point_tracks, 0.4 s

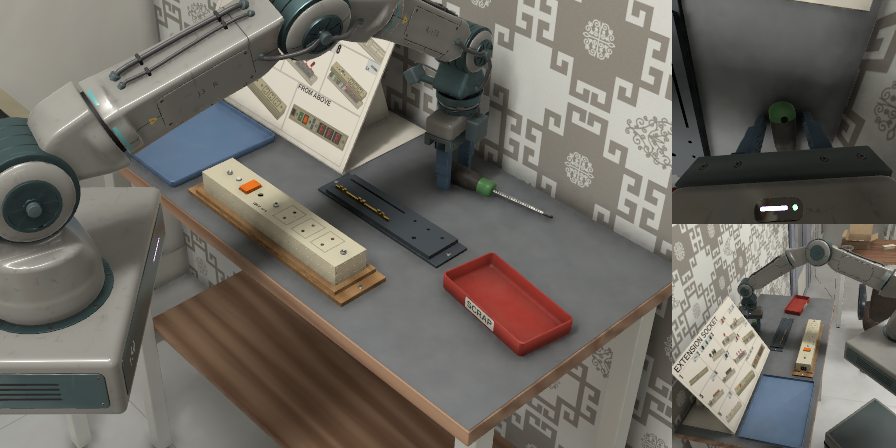R 186 -81 1657, 1 80 60, 61 -48 63, 50. Base. Camera 951, -1 -80 -60
0: (457.5, 105.6, 1.585)
1: (440.9, 181.7, 1.635)
2: (464.8, 161.6, 1.679)
base: (0.000, 0.000, 0.000)

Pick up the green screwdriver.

0: (457.7, 102.4, 1.582)
1: (445.8, 174.7, 1.641)
2: (460.4, 162.5, 1.668)
